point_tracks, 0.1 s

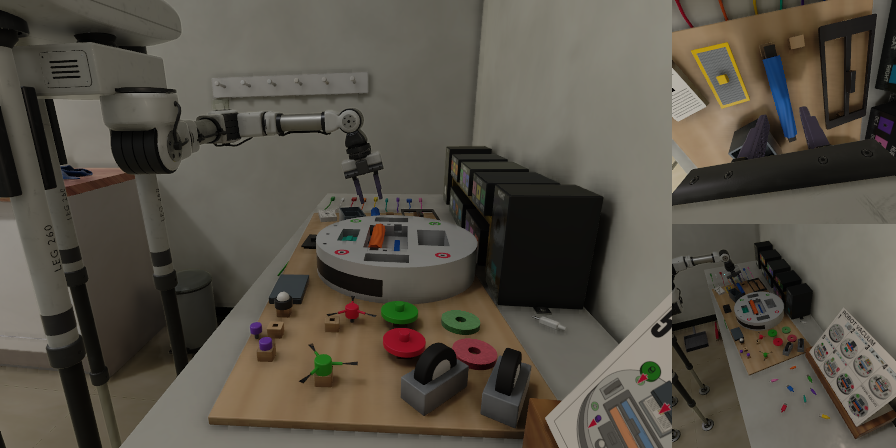R 102 -78 1098, 27 93 26, 96 -24 -15, 43. Base. Camera 339, -2 -96 -29
0: (359.4, 156.0, 1.068)
1: (359.5, 198.8, 1.103)
2: (380.5, 193.4, 1.093)
base: (0.000, 0.000, 0.000)

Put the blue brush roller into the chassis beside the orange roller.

0: (359.4, 161.2, 1.075)
1: (359.6, 203.5, 1.110)
2: (380.4, 198.2, 1.101)
